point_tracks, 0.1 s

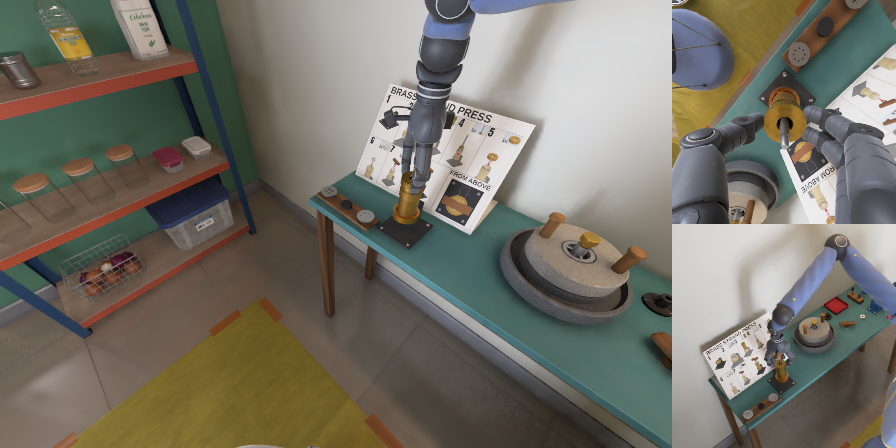R 182 -111 652, 1 70 71, 10 -71 70, 49, tips 0 -37 176, 15 34 178, -15 35 178. Camera 570, -1 -71 -71
0: (424.0, 126.8, 0.566)
1: (414.5, 184.5, 0.628)
2: (411.5, 167.1, 0.676)
3: (0.000, -0.037, 0.176)
4: (0.015, 0.034, 0.178)
5: (-0.015, 0.035, 0.178)

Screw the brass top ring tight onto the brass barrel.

0: (423.7, 127.1, 0.567)
1: (414.1, 185.1, 0.627)
2: (411.2, 166.7, 0.678)
3: (0.000, -0.039, 0.176)
4: (0.015, 0.037, 0.178)
5: (-0.015, 0.038, 0.178)
